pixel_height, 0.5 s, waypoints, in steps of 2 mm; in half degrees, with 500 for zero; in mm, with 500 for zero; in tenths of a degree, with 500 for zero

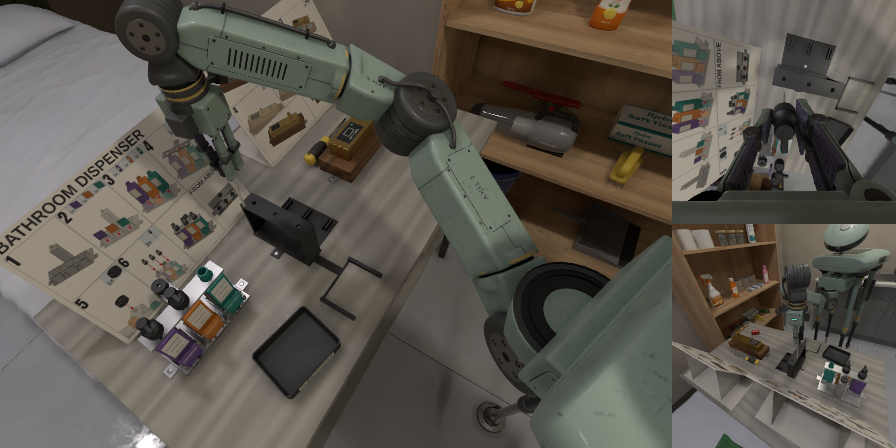R -240 460 444, 0 100 0, 93 0 -36, 29. Base. Camera 1509, -7 83 55, 100 9 0

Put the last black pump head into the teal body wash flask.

R189195534500405500494 B500500500
